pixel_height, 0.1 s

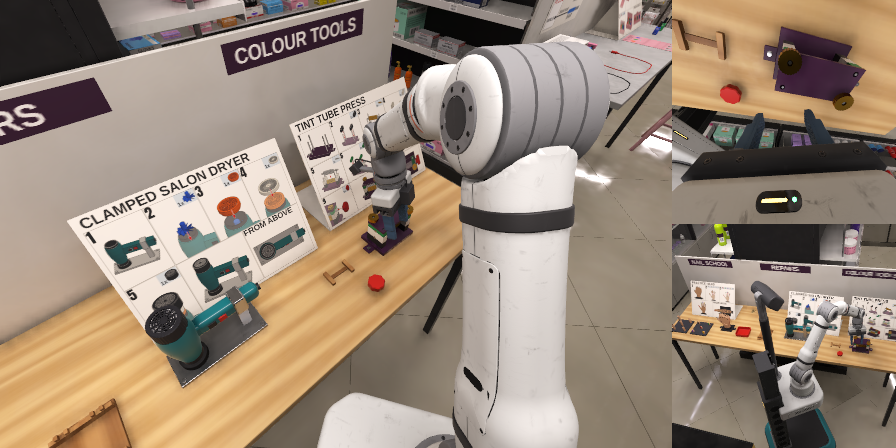R 146 556 507, 23 96 -15, 52 1 85, 57. Base. Camera 669, 0 74 68, 100 0 0

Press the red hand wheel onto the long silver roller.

R388243102487488478500 B500500500
